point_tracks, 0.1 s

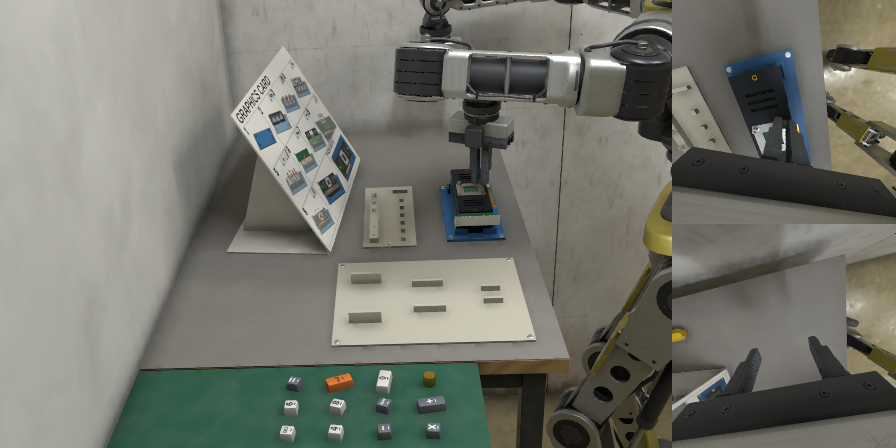R 224 -291 1833, 6 89 46, 100 -4 -7, 67. L 274 -88 1559, 6 89 46, 88 17 -45, 7. Base. Camera 722, -7 -89 -46
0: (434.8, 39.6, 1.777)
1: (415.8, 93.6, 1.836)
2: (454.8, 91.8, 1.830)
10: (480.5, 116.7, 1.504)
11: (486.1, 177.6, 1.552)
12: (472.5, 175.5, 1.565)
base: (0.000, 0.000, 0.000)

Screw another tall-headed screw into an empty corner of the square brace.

0: (434.8, 39.5, 1.778)
1: (415.8, 93.6, 1.836)
2: (454.8, 91.7, 1.830)
10: (480.1, 116.9, 1.503)
11: (482.9, 178.2, 1.551)
12: (475.6, 175.0, 1.566)
